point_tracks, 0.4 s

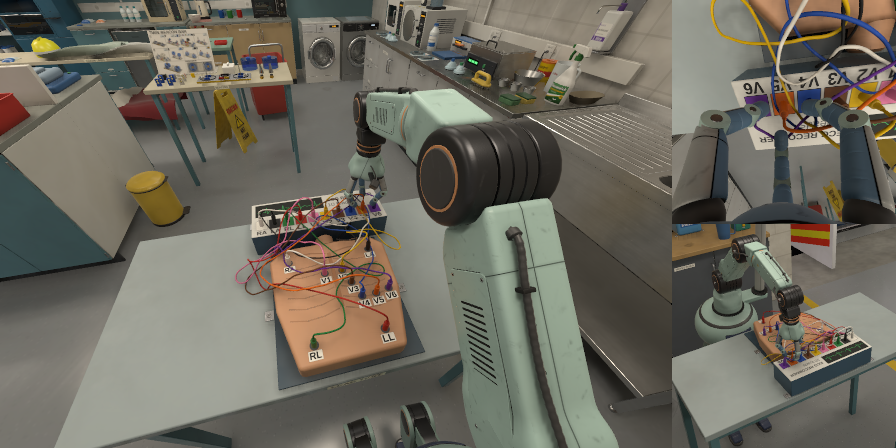R 78 -73 721, -1 70 71, -92 -29 28, 40, tips 0 -28 147, 27 15 147, -23 9 145. Base. Head -13 46. Camera 587, 0 -70 -72
0: (366.2, 161.1, 0.636)
1: (372.1, 200.4, 0.713)
2: (352.4, 194.9, 0.730)
3: (0.000, -0.028, 0.147)
4: (0.027, 0.015, 0.147)
5: (-0.023, 0.009, 0.145)
base: (0.000, 0.000, 0.000)
head: (-0.225, 0.799)

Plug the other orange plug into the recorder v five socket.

0: (369.9, 154.7, 0.617)
1: (376.9, 195.7, 0.695)
2: (354.0, 189.8, 0.712)
3: (0.000, -0.027, 0.147)
4: (0.024, 0.013, 0.146)
5: (-0.033, 0.023, 0.148)
head: (-0.223, 0.799)
